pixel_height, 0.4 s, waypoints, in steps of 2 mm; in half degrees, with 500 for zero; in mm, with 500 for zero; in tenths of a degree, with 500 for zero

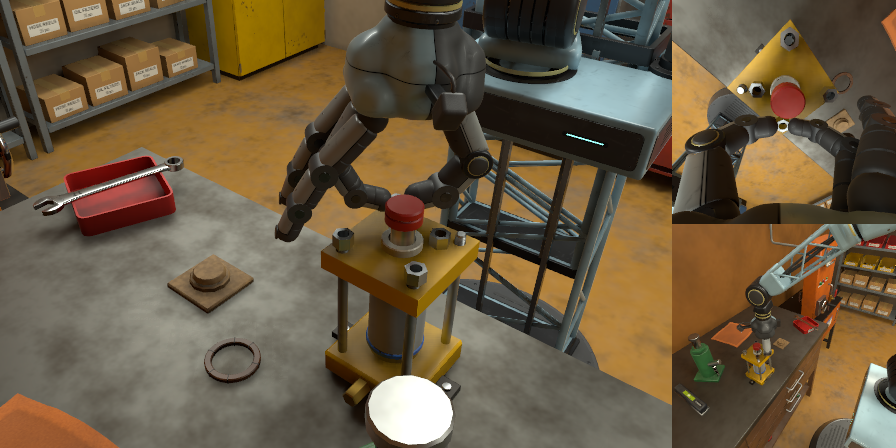R 56 324 483, -6 100 -1, -99 -6 -11, 12, tips 0 -20 157, 30 102 173, 0 15 160, -30 97 175. Base. Camera 1398, 0 58 81, 100 0 0

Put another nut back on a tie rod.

R391199535500500500488t500505498i500493503m500491496r500497501 B500500500
